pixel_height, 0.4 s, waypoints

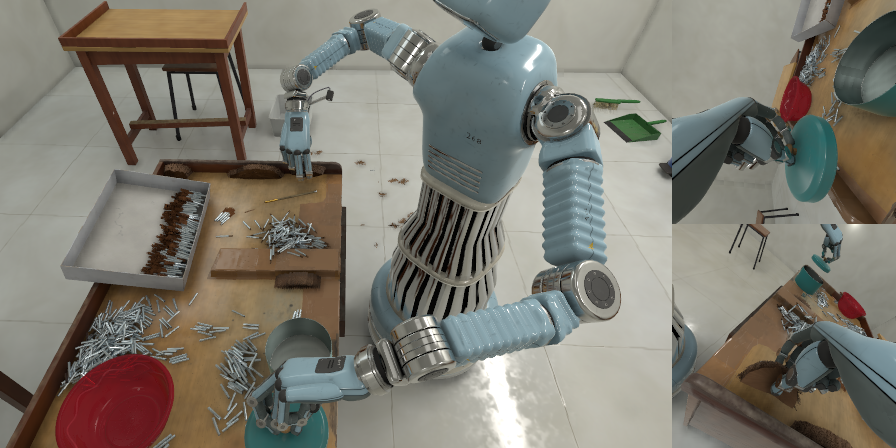R -87 723 917, 4 98 19, -2 19 -98, 19, tips 15 67 128, 26 103 127, 7 102 127, -9 62 68, -20 61 59. L -73 644 209, -18 85 -49, 97 7 -23, 12, tips 16 -75 127, 26 -105 127, 6 -102 127, -10 -64 58, -22 -63 51. Camera 782, 0 72 70, 100 0 0

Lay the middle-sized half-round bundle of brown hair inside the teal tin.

R303163093486501490485t501513496i499492499m500493498r500500494l500500495 L286421139500500500488t501492497i499505499m500504499r500500500l501500500
